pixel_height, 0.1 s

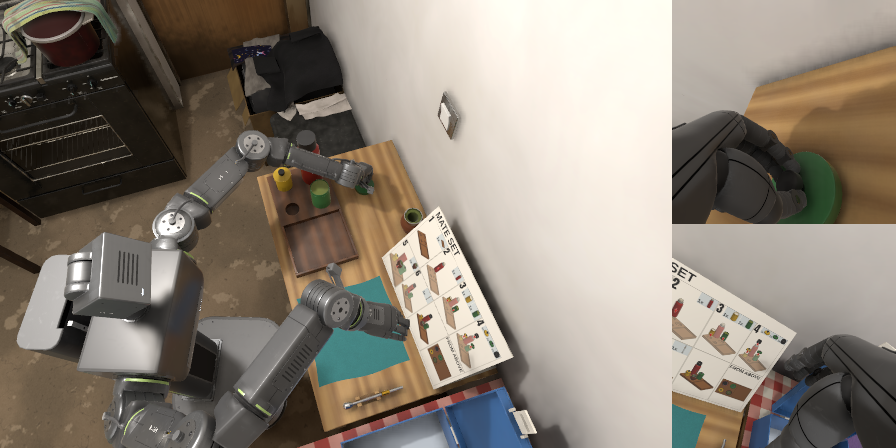R 53 885 211, 0 100 0, 100 0 -3, 81, tips 13 -10 103, 18 89 104, 3 90 105, -11 90 102, -24 88 86. L 49 1269 787, 0 100 0, -48 0 -88, 13, tips 13 -27 104, 20 -52 105, 4 -54 105, -9 -34 53, -18 -33 48. Base. Camera 1300, -4 90 44, 100 4 0

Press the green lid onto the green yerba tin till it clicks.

R378321415 L363179053500504500487t502481493i498510496m501510496r500500498l501500499 B500500500
